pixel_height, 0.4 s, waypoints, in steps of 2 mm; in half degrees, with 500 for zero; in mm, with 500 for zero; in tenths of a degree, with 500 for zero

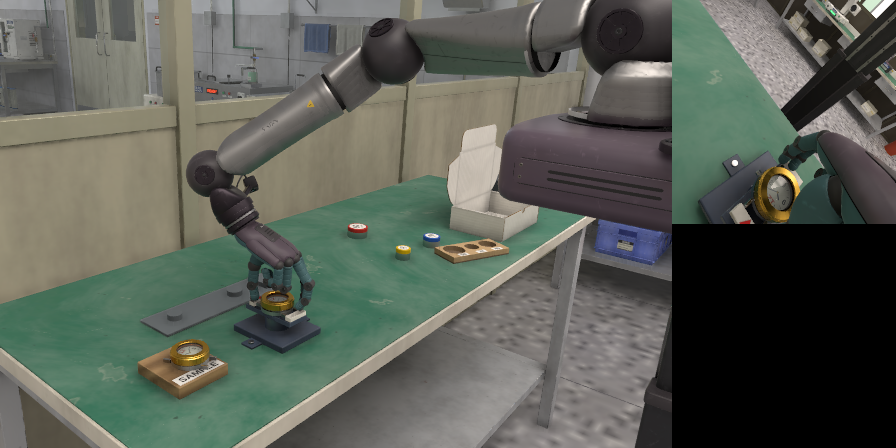R -83 436 925, 0 100 0, 96 0 -27, 69, tips 15 5 124, 24 88 126, 7 89 126, -10 40 66, -21 39 59. Base. Camera 1303, 1 31 95, 100 -4 0

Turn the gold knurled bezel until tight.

R276295434501383499501t500500500m500500500r500500499l500500500 B500500500
